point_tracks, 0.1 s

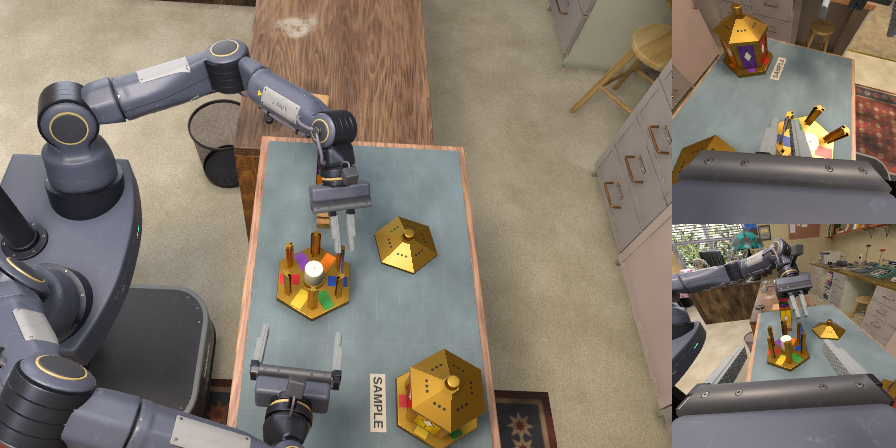R -57 187 922, 8 -67 74, 99 11 -1, 110. L 16 41 1080, 9 97 21, -98 12 -15, 16. Base. Camera 1100, 6 -53 -85
0: (290.3, 402.0, 0.834)
1: (261.4, 331.7, 0.923)
2: (339.4, 340.6, 0.922)
10: (337.6, 183.0, 1.055)
11: (334.1, 245.6, 1.077)
12: (352.4, 243.2, 1.082)
base: (0.000, 0.000, 0.000)

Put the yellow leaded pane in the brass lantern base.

0: (290.4, 401.9, 0.834)
1: (261.5, 331.7, 0.923)
2: (339.5, 340.6, 0.922)
10: (328.2, 175.6, 1.063)
11: (332.0, 237.9, 1.086)
12: (350.7, 232.6, 1.095)
